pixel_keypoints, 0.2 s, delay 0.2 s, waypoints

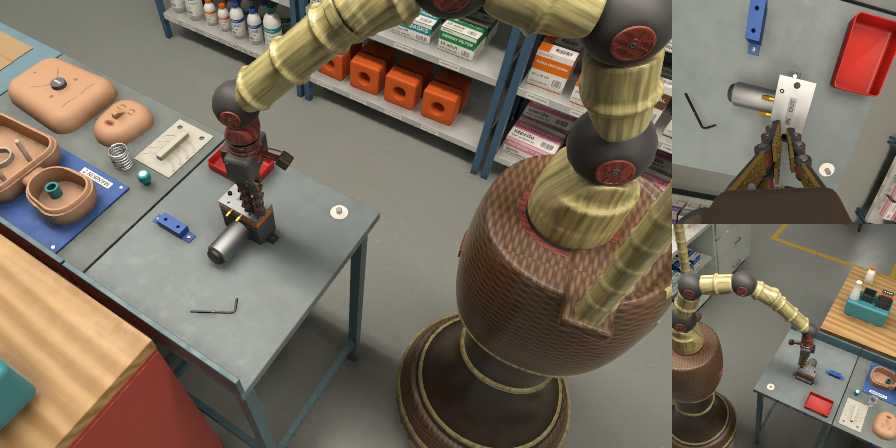R -168 -43 1144, 0 58 81, 30 -78 55, 8. Base. Camera 1017, -1 -58 -81

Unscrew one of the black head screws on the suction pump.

R414415497424477499418467494 B500500500
